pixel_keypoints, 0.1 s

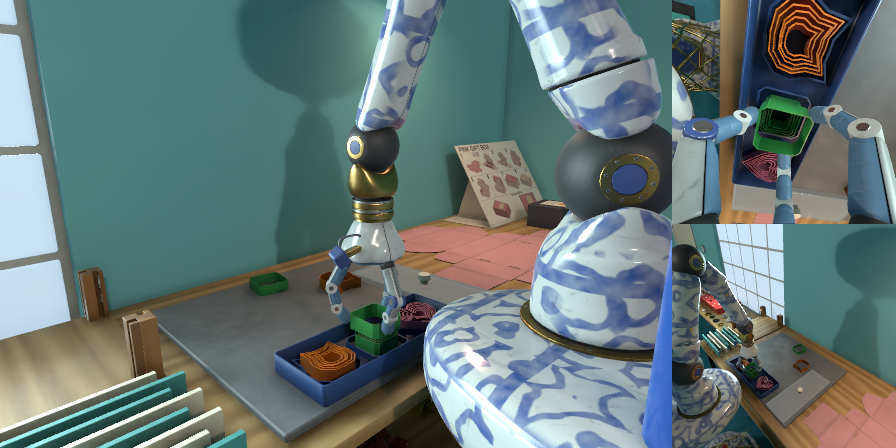R 56 137 656, 2 97 23, -45 -20 87, 63, tips 0 -39 146, 35 20 146, -34 20 146. Base. Camera 354, -3 -97 -23

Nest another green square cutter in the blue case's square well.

R537525501549652511525626491t500506498i491495498m508495498 B500500500
